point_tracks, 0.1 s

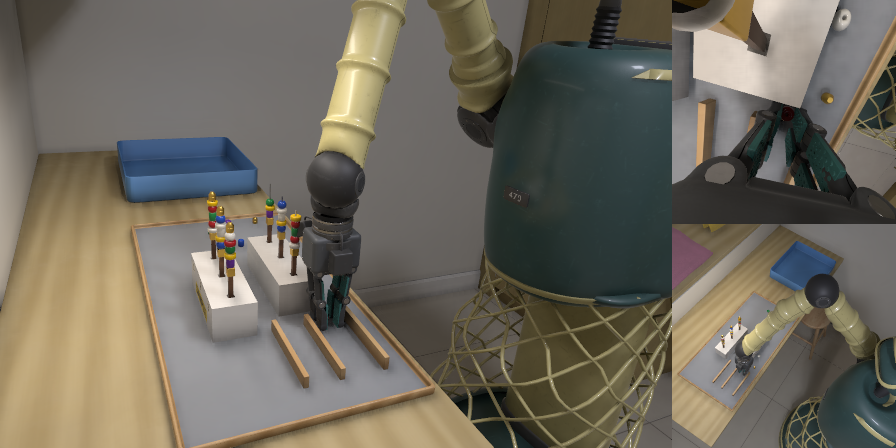R -15 146 891, -6 92 38, 92 -10 39, 16. Camera 499, 6 -92 -38
0: (330.2, 245.4, 0.846)
1: (316.0, 312.9, 0.884)
2: (336.1, 309.4, 0.898)

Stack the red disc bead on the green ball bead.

0: (330.4, 241.7, 0.843)
1: (320.6, 308.8, 0.885)
2: (331.8, 306.9, 0.893)
